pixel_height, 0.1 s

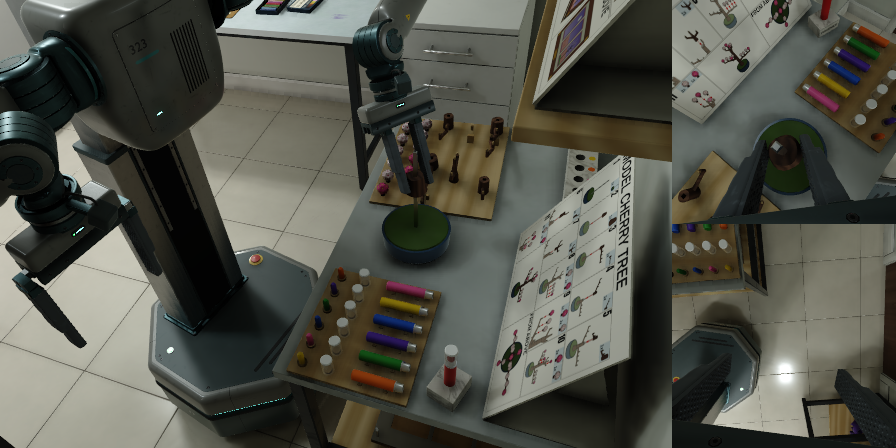R -373 581 464, 0 100 0, -56 0 -83, 128. L 74 697 790, 20 90 -39, -90 1 -44, 40. Camera 868, -8 71 70, 99 11 0

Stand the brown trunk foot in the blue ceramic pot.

R115299288500500500500 L415200121500500499490
